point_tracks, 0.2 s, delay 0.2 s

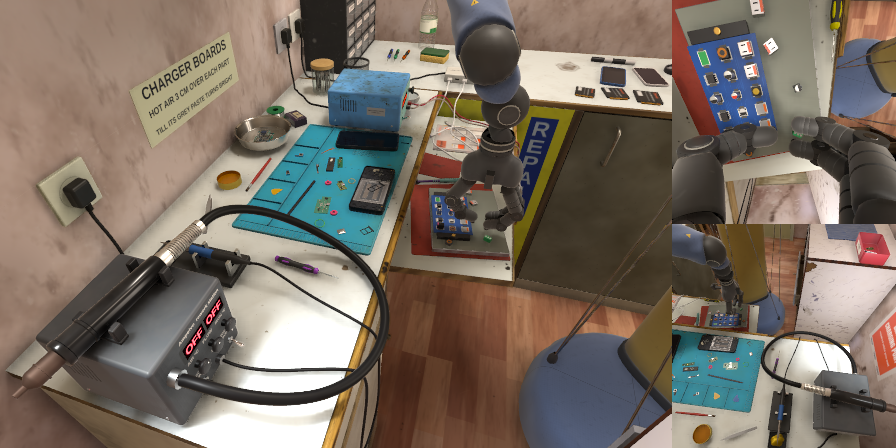R 310 -5 852, 8 75 66, 92 19 -33, 14, tips 0 -19 158, 15 18 161, -15 17 160. Base. Camera 1382, -4 -75 -66
0: (489.1, 174.3, 0.773)
1: (471.1, 219.1, 0.858)
2: (487.4, 222.1, 0.847)
3: (0.000, -0.019, 0.158)
4: (0.015, 0.018, 0.161)
5: (-0.015, 0.017, 0.160)
base: (0.000, 0.000, 0.000)

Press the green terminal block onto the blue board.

0: (494.0, 183.1, 0.760)
1: (478.3, 225.1, 0.850)
2: (491.7, 233.0, 0.829)
